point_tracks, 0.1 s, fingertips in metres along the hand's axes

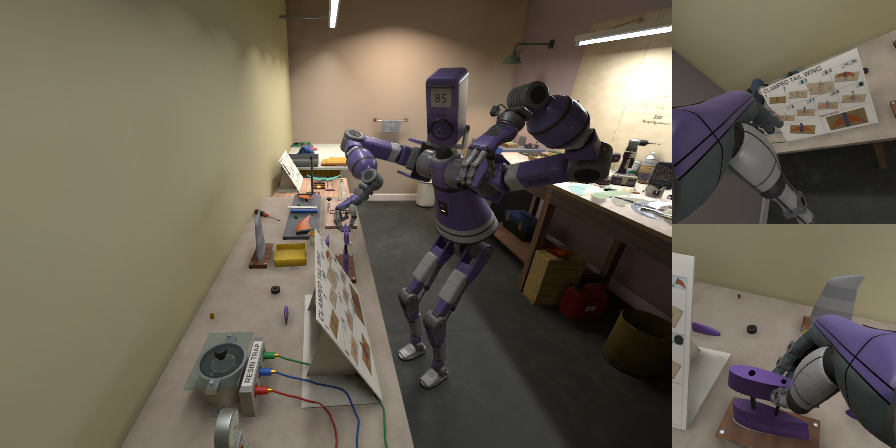R 36 19 1181, -2 100 -2, -100 -2 3, 9, tips 14 32 124, 23 57 126, 6 56 126, -10 43 56. L 378 -126 814, -1 91 42, 89 -18 41, 96, tips 15 12 123, 21 -106 124, 4 -106 125, -13 -107 122. Base. Camera 698, 1 -91 -42
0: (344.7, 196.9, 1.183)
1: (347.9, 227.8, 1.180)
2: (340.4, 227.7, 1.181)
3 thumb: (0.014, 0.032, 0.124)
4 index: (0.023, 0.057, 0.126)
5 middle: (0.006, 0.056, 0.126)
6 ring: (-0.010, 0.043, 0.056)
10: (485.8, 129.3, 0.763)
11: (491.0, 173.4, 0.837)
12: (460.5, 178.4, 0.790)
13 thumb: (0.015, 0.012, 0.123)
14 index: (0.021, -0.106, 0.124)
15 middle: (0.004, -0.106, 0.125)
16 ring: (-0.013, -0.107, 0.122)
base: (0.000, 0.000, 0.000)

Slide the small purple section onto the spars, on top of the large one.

0: (344.3, 204.9, 1.196)
1: (346.3, 235.4, 1.194)
2: (341.2, 235.3, 1.195)
3 thumb: (0.017, 0.052, 0.118)
4 index: (0.021, 0.045, 0.122)
5 middle: (0.005, 0.047, 0.121)
10: (485.7, 129.4, 0.763)
11: (490.8, 173.5, 0.837)
12: (460.3, 178.4, 0.790)
